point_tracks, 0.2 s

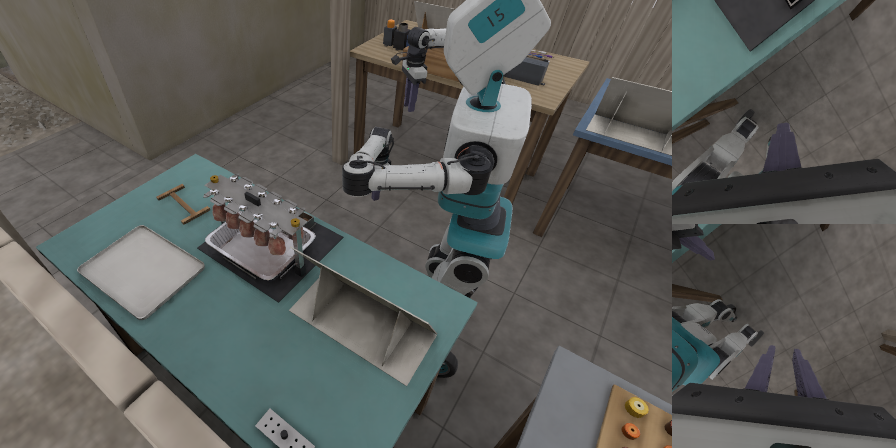R 290 -467 1592, 0 71 70, -23 -68 70, 33. L 149 -104 1520, 0 71 70, -46 -62 63, 0. Base. Camera 1091, -1 -71 -70
0: (412.4, 75.3, 1.508)
1: (410.8, 108.0, 1.573)
2: (406.0, 101.7, 1.610)
10: (376.8, 169.8, 1.436)
11: (373.1, 193.8, 1.526)
12: (375.9, 196.9, 1.514)
base: (0.000, 0.000, 0.000)

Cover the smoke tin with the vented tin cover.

0: (411.8, 75.4, 1.508)
1: (410.4, 108.1, 1.574)
2: (405.6, 101.8, 1.611)
10: (376.3, 170.0, 1.436)
11: (372.8, 194.0, 1.527)
12: (375.6, 197.2, 1.514)
base: (0.003, 0.000, 0.008)
